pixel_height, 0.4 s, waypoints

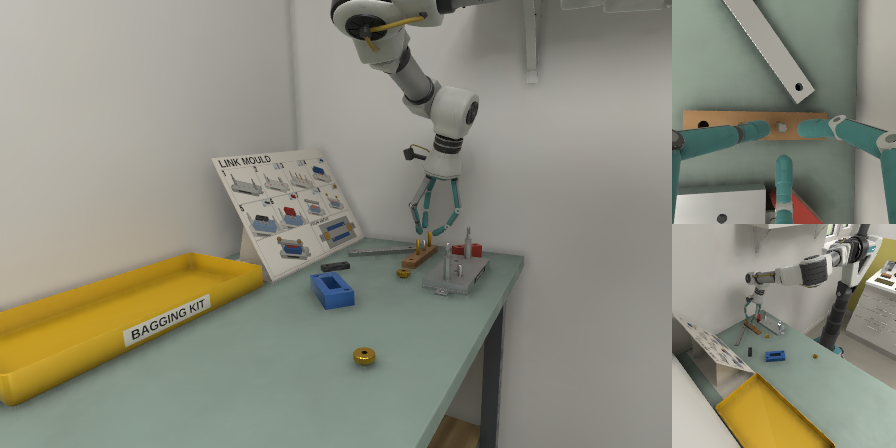R 213 234 955, -13 94 32, 87 -5 50, 28, tips 0 -20 200, 17 10 200, -18 11 200. Base. Camera 309, -1 22 98, 100 4 0

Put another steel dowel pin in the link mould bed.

R423241038463499485501t500500500i500500500m500500500 B500500500
